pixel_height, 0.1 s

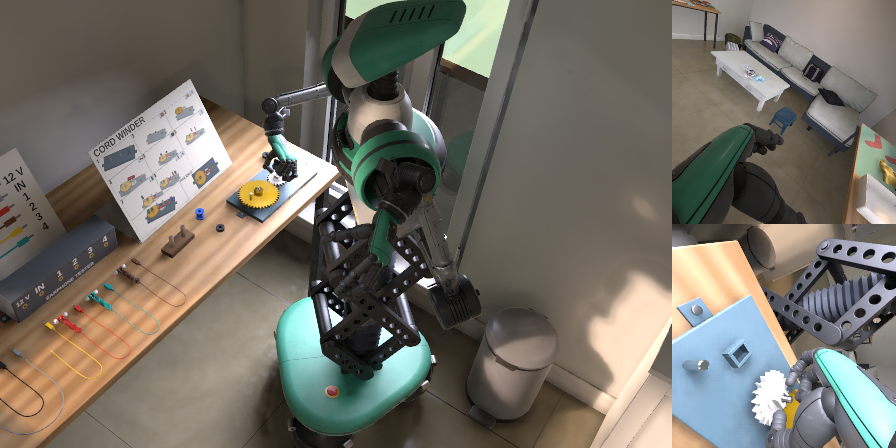R -64 1577 1704, -33 88 -34, 84 12 -53, 19, tips 17 23 107, 17 71 108, 7 44 71, -10 42 62, -21 39 57. L 77 1043 904, -84 53 -14, -25 -15 96, 96, tips 15 12 123, 21 -106 124, 4 -106 125, -13 -107 122, -28 -104 102. Base. Camera 1613, 6 72 69, 100 -8 0

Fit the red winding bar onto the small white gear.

R275174047500500500501t500499500i500500500m500500503r500500502l500500502 L333263570 B500500500
